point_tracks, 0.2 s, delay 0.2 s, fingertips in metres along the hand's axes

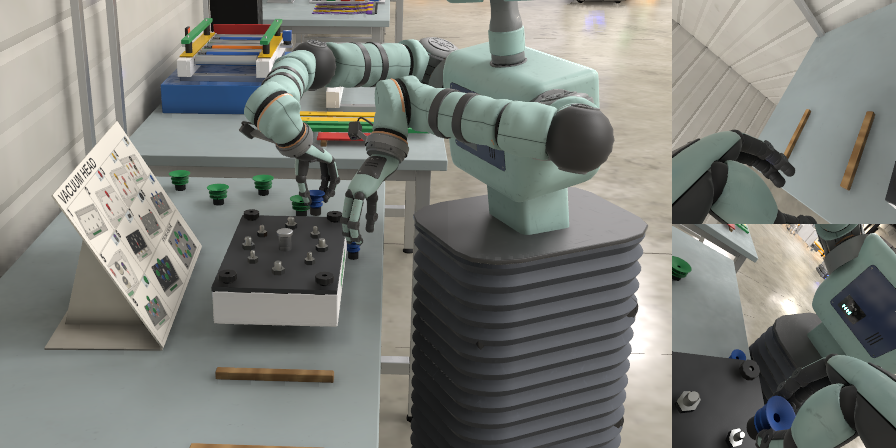R -36 -48 1670, 0 93 37, 78 -23 58, 21, tips 13 23 105, 20 57 105, 6 56 105. L 40 11 1421, 0 93 37, 47 -32 82, 38, tips 13 -14 105, 20 -65 106, 5 -65 105. Base. Camera 750, 0 -93 -37
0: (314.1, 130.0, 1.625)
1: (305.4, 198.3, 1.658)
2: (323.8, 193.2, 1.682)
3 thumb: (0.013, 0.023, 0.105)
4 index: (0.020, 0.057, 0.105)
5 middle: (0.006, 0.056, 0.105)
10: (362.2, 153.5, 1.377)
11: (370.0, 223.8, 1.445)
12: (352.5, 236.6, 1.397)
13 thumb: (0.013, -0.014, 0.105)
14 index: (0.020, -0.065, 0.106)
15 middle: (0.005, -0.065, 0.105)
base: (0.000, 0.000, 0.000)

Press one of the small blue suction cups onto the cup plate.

0: (314.1, 142.6, 1.632)
1: (305.8, 210.2, 1.666)
2: (323.2, 205.3, 1.688)
3 thumb: (0.013, 0.024, 0.104)
4 index: (0.020, 0.055, 0.105)
5 middle: (0.006, 0.055, 0.105)
10: (362.0, 153.5, 1.377)
11: (369.9, 223.9, 1.445)
12: (352.5, 236.6, 1.397)
